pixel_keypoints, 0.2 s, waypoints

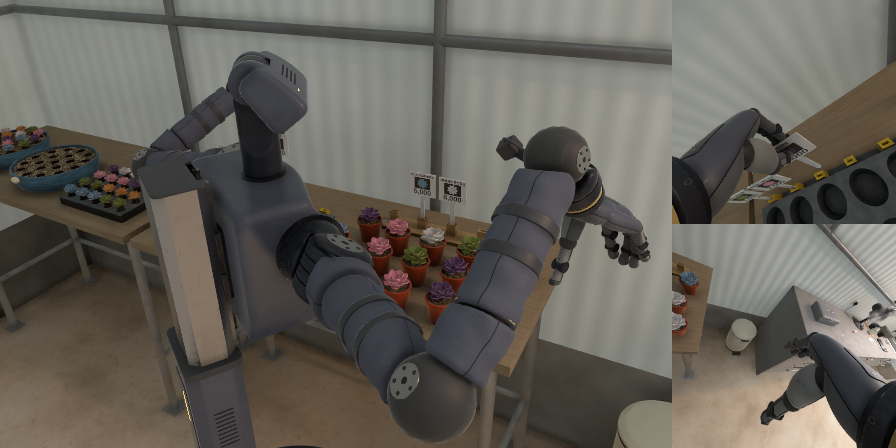R 355 58 847, 6 87 49, 89 -26 36, 96, tips 15 -12 123, 21 106 124, 4 106 125, -13 107 122, -28 104 102. L -171 -242 1753, 8 84 54, -51 50 -70, 0, tips 14 -40 124, 23 -52 125, 6 -53 125, -10 -43 56, -22 -42 50. Base. Camera 875, -6 -87 -49

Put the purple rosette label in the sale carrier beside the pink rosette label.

R762446500t500500500 L428329508432388508437383508t501485494i498508497m499507497r500500500l500500500 B500500500
